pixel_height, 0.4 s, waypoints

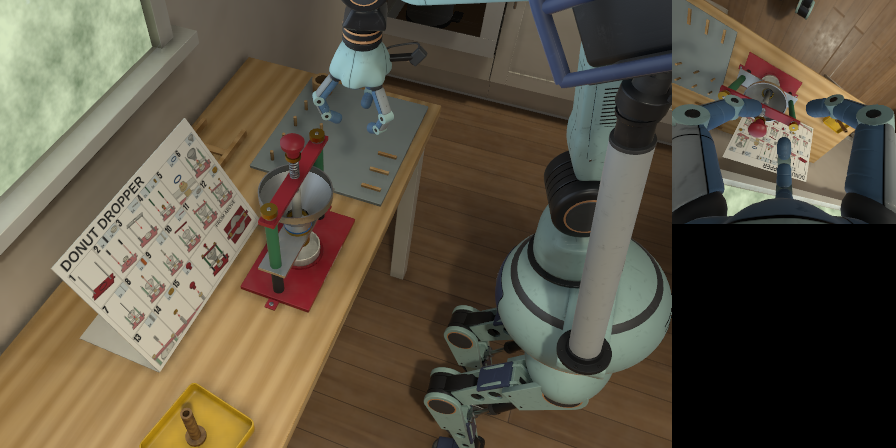R 37 693 808, -1 100 -1, -38 -1 -92, 54, tips 0 -35 136, 30 18 136, -30 18 136. Base. Camera 1120, 0 77 64, 100 0 0

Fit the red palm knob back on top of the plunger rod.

R370120430500501499501t500500500i500501501m500500500 B500500500
